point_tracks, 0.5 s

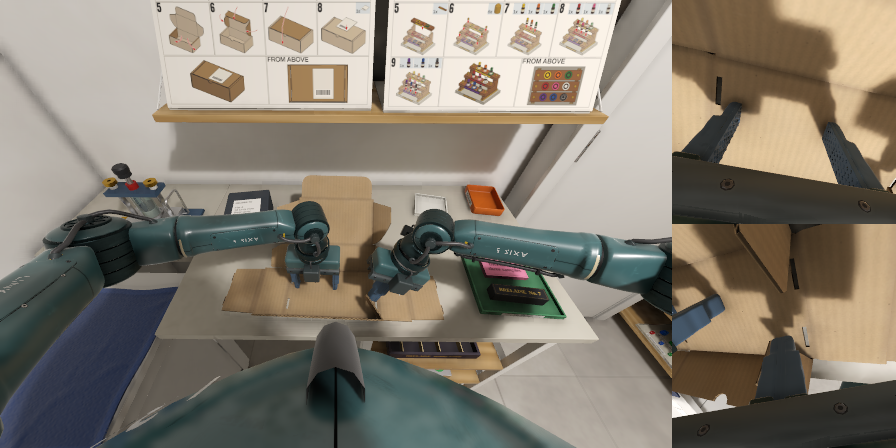R 84 155 551, -38 69 62, 92 29 25, 0. L -48 142 601, 0 69 72, 100 3 -3, 80. Base. Head 0 46. Camera 545, 0 -70 -72
0: (403.4, 261.2, 0.477)
1: (369.3, 292.5, 0.548)
2: (377.4, 294.5, 0.553)
10: (311.9, 251.6, 0.515)
11: (335.9, 283.0, 0.600)
12: (294.6, 281.3, 0.603)
base: (0.000, 0.000, 0.000)
head: (-0.001, 0.801)

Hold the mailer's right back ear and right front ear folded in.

0: (400.7, 231.9, 0.436)
1: (370.4, 266.9, 0.520)
2: (379.5, 269.9, 0.521)
10: (312.2, 257.1, 0.522)
11: (335.4, 288.2, 0.606)
12: (294.6, 286.1, 0.609)
head: (-0.002, 0.801)
